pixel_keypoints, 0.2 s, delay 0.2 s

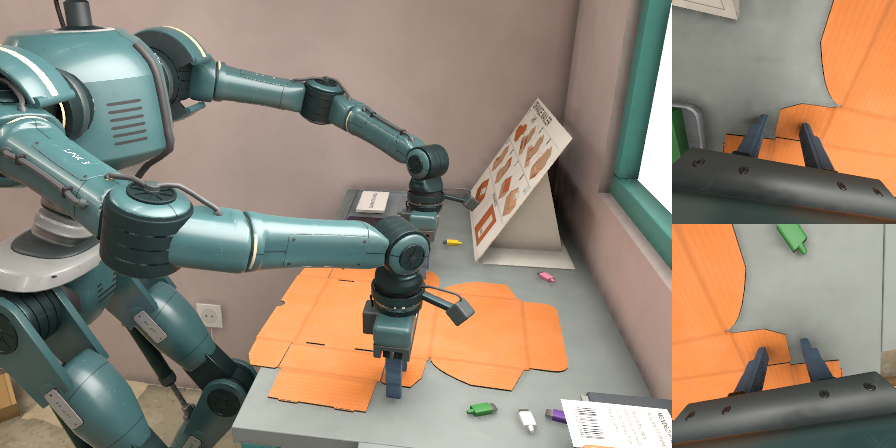R 85 213 819, 4 89 45, -24 44 -87, 46. L 168 85 1135, 0 95 30, -23 29 -93, 45. Base. Camera 519, -1 -93 -37

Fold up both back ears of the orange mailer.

R561618509564699512557748508 L587481490582580487586560492 B500500500
